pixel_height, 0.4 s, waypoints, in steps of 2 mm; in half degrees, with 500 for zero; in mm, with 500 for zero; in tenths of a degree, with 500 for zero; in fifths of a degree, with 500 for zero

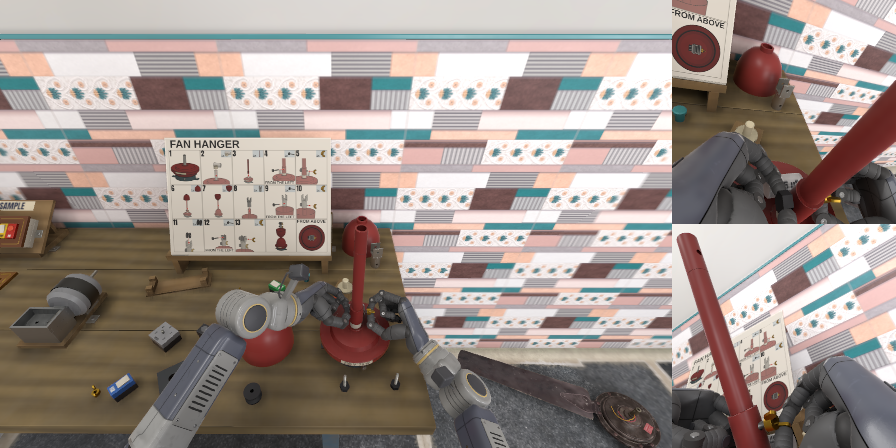R 64 534 424, -92 15 36, 22 -58 79, 0, tips 17 38 106, 20 50 107, 7 45 62, -10 43 56, -22 41 51. L 29 529 405, 81 57 -10, 0 -17 -99, 5, tips 18 -32 107, 18 -60 108, 6 -45 63, -10 -43 56, -22 -41 51. Base. Head 0 36. Camera 1378, 0 59 81, 100 0 0

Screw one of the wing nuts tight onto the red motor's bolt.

R364309422500500500500t503513493i503486490m500499501r500500500l500500500 L349313424500500500495t501484491i504517488m500500500r500500500l500500500
